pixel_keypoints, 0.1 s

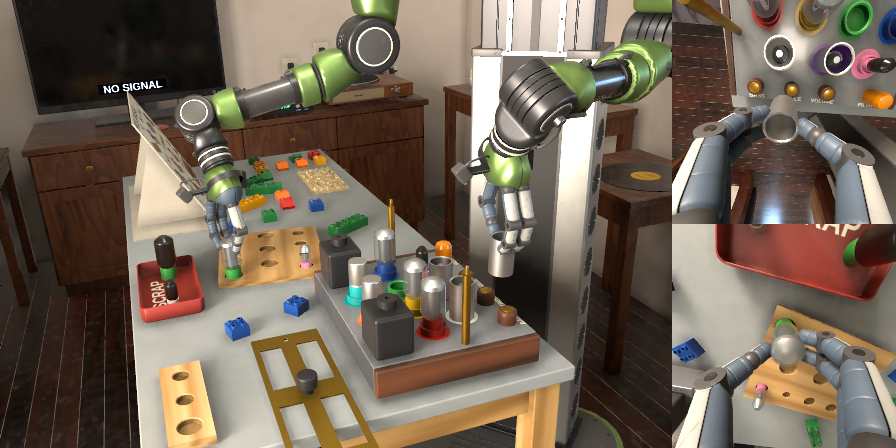R -198 36 1235, 6 92 38, -59 -27 76, 27, tips 0 -20 144, 12 24 146, -12 23 146. L 249 20 991, 5 92 38, -29 -35 89, 27, tips 0 21 144, 12 -23 147, -12 -23 146. Base. Camera 570, -6 -92 -38

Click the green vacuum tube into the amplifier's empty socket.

R386434499398529504390521495t500532482i500470488m500471488 L667404501658513494669524507t500469484i500529487m500529488 B500500500
